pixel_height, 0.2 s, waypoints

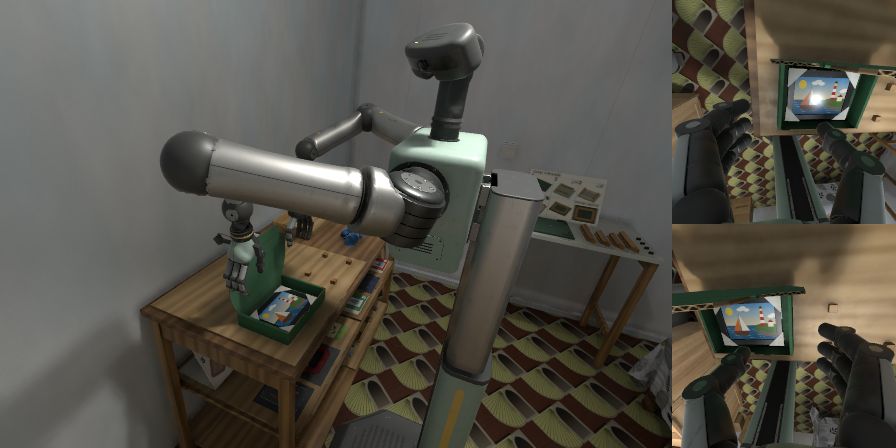R -108 564 1048, -6 99 -12, 39 14 91, 78, tips 0 -49 145, 23 47 147, 0 47 146, -23 47 147. L -216 567 794, 5 99 12, 42 -13 90, 78, tips 0 49 146, 23 -47 147, 0 -47 147, -23 -47 147. Base. Camera 798, 3 43 90, 100 -6 0

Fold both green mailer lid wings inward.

R289236233507486503501t500500500i500500500m500500500r500500500 L242274230498513507501t500500500i500499500m500499500r500499500 B500500500
